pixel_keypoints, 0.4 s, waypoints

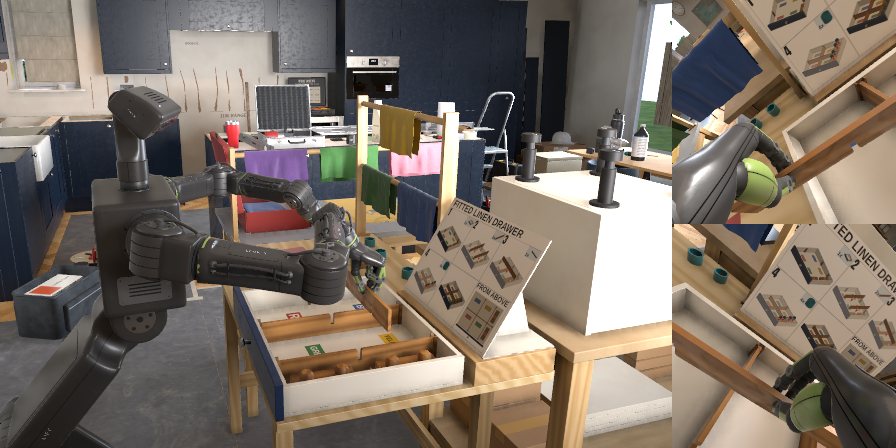R 78 163 1483, 0 96 28, 95 -9 30, 2, tips 14 36 124, 24 53 126, 2 53 125, -10 43 55, -22 42 50. L -2 98 1707, 0 96 28, -95 9 -30, 2, tips 14 -38 124, 20 -55 126, 8 -55 124, -10 -43 56, -22 -41 51. Base. Camera 717, 0 -96 -28

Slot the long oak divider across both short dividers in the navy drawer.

R523539459521609461526609459t506533484i494482491m503486492r500500500l500500500 L491499464489560465494560464t504467483i500519491m497514492r500500500l501501501 B500500500
